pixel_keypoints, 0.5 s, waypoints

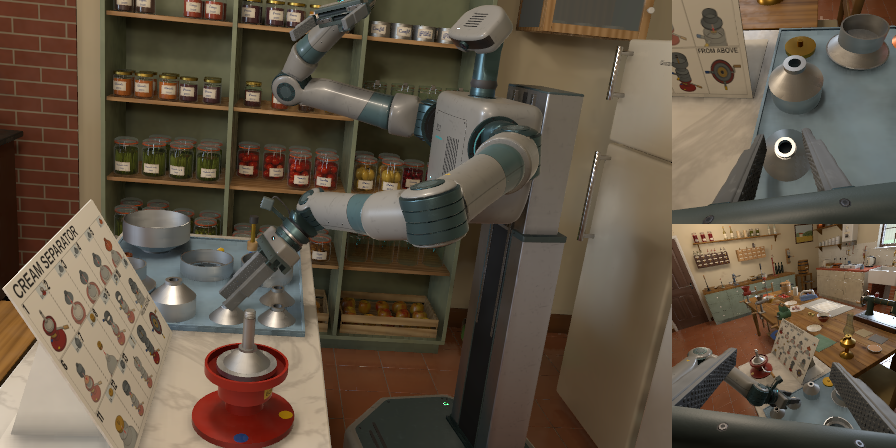R -37 -455 1549, -38 53 -76, -88 5 48, 128. L -220 152 1365, -71 71 -1, -31 -29 91, 50. Base. Camera 601, 9 -96 -28

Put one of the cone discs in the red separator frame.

R502187500511199500457217500 L434547500391604487394613513 B500500500
